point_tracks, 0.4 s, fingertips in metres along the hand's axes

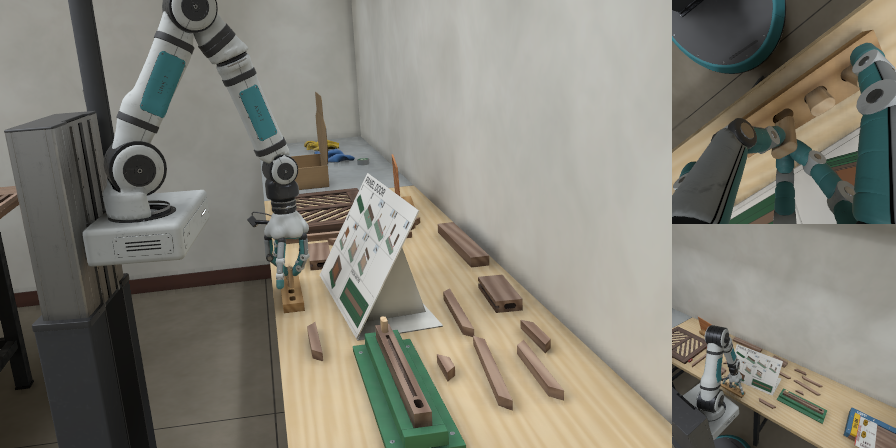R -110 112 1722, 8 96 27, 99 -11 9, 6, tips 0 -12 145, 91 -30 144, 6 9 145, -5 9 146, -93 -30 144. Base. Camera 644, -8 -96 -27
0: (284.8, 221.9, 1.689)
1: (284.6, 269.8, 1.721)
2: (295.3, 268.5, 1.723)
3 thumb: (0.000, -0.012, 0.145)
4 index: (0.091, -0.030, 0.144)
5 middle: (0.006, 0.009, 0.145)
6 ring: (-0.005, 0.009, 0.146)
7 little: (-0.093, -0.030, 0.144)
base: (0.000, 0.000, 0.000)

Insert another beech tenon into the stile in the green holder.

0: (286.3, 194.1, 1.646)
1: (284.7, 243.7, 1.683)
2: (305.3, 241.1, 1.678)
3 thumb: (0.000, 0.023, 0.113)
4 index: (0.089, -0.029, 0.145)
5 middle: (-0.013, -0.018, 0.117)
6 ring: (0.013, -0.021, 0.116)
7 little: (-0.090, -0.029, 0.145)
